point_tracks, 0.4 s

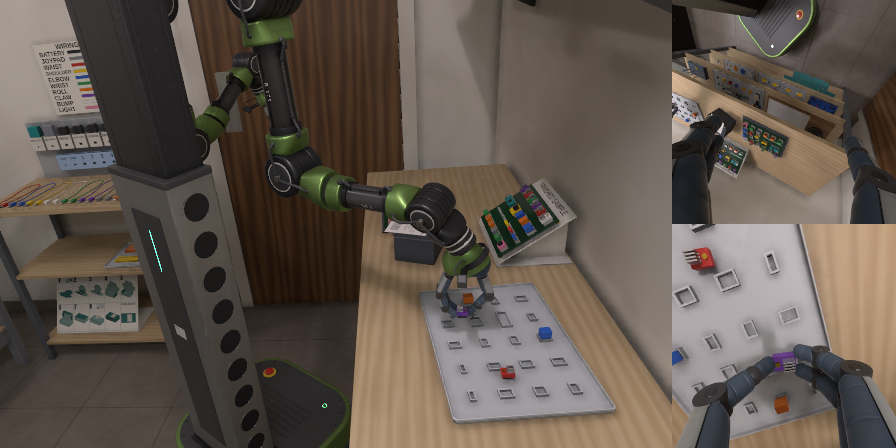R 260 174 977, 6 89 45, -97 -6 24, 19, tips 0 -18 144, 12 18 146, -12 18 146. L -179 -312 1596, 45 89 9, -2 -9 100, 126, tips 0 75 145, 12 -74 147, -12 -74 147. Base. Camera 679, -10 -89 -44
0: (465.4, 257.3, 0.923)
1: (471.5, 308.6, 0.973)
2: (452.0, 306.7, 0.982)
3: (0.000, -0.018, 0.144)
4: (0.012, 0.018, 0.146)
5: (-0.012, 0.018, 0.146)
10: (264.9, 97.1, 1.585)
11: (283.4, 131.9, 1.669)
12: (279.4, 127.5, 1.523)
13: (0.000, 0.075, 0.145)
14: (0.012, -0.074, 0.147)
15: (-0.012, -0.074, 0.147)
base: (0.000, 0.000, 0.000)

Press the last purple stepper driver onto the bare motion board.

0: (455.6, 227.5, 1.025)
1: (457.5, 273.9, 1.080)
2: (448.5, 276.6, 1.072)
3: (0.000, -0.009, 0.141)
4: (0.012, 0.011, 0.144)
5: (-0.012, 0.010, 0.143)
